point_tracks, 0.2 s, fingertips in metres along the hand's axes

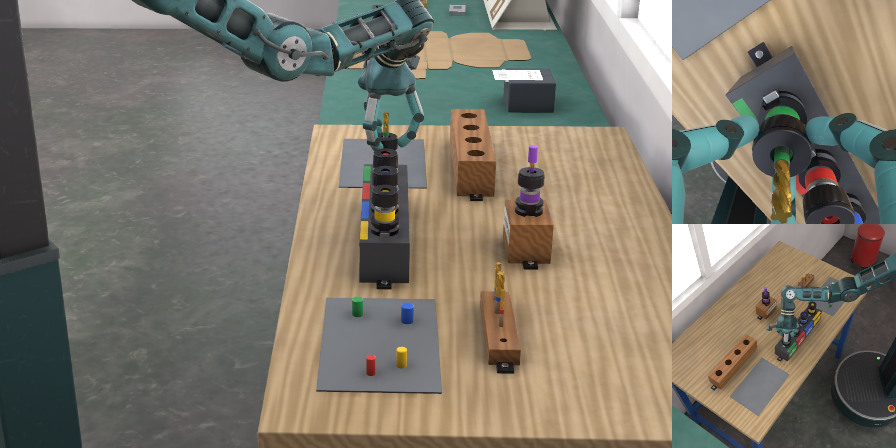R 90 -151 1996, 1 91 42, 46 37 -81, 40, tips 0 -30 152, 23 14 151, -25 14 152. Base. Camera 849, -1 -91 -42
0: (386.1, 73.1, 1.946)
1: (377.2, 132.9, 2.021)
2: (393.9, 143.3, 1.972)
3 thumb: (0.000, -0.030, 0.152)
4 index: (0.023, 0.014, 0.151)
5 middle: (-0.025, 0.014, 0.152)
base: (0.000, 0.000, 0.000)

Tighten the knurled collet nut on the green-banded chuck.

0: (385.9, 69.2, 1.944)
1: (376.5, 128.9, 2.020)
2: (394.3, 139.9, 1.968)
3 thumb: (0.000, -0.033, 0.152)
4 index: (0.025, 0.015, 0.151)
5 middle: (-0.027, 0.016, 0.152)
